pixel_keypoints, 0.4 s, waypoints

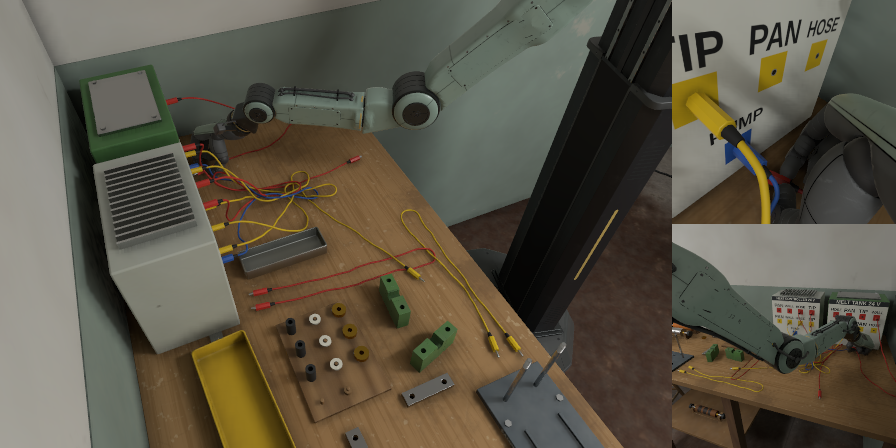R -333 -134 1242, -27 84 47, -74 -49 45, 0, tips 22 42 128, 25 67 130, 8 52 82, -14 49 73. Base. Camera 827, -1 -67 -74

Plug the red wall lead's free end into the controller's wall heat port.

R379351505375419505370414504t503517492i503484491m500501495r500502496 B500500500
